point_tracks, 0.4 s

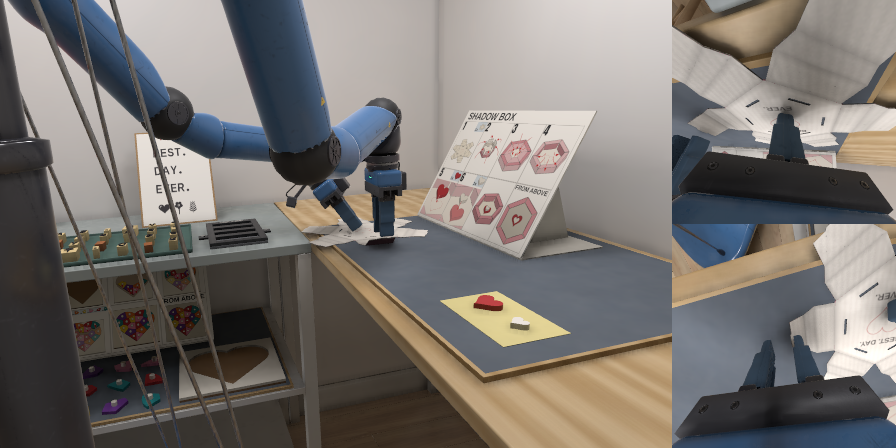R 98 9 1037, 5 97 24, -23 -22 95, 28. L 44 0 1190, 61 79 11, 13 -24 96, 0. Base. Camera 307, -4 -97 -23
0: (381.3, 169.0, 1.008)
1: (386.6, 229.9, 1.014)
2: (379.0, 224.5, 1.060)
10: (322.7, 182.5, 1.176)
11: (354.1, 221.9, 1.200)
12: (353.3, 224.0, 1.180)
base: (0.000, 0.000, 0.000)

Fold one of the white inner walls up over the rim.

0: (384.6, 174.2, 0.996)
1: (389.8, 235.9, 1.001)
2: (382.0, 230.2, 1.047)
10: (323.2, 185.3, 1.178)
11: (354.4, 224.9, 1.201)
12: (353.6, 227.0, 1.182)
